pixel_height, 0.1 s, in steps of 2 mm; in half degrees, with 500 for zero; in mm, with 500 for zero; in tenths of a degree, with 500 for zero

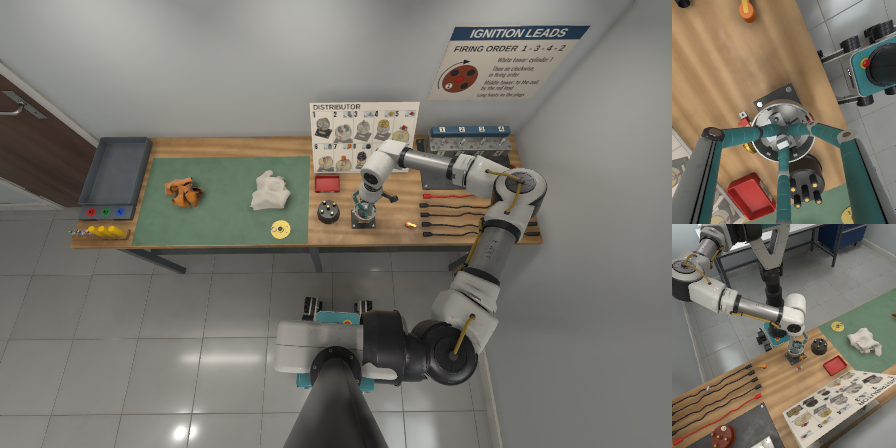R 111 1015 451, -2 100 1, -84 -1 -55, 11, tips 0 -12 198, 9 5 199, -12 6 199. Base. Camera 1921, 0 93 36, 100 0 0

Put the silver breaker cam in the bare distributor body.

R365209453500500500499t500499500i501500501m499500500 B500500500
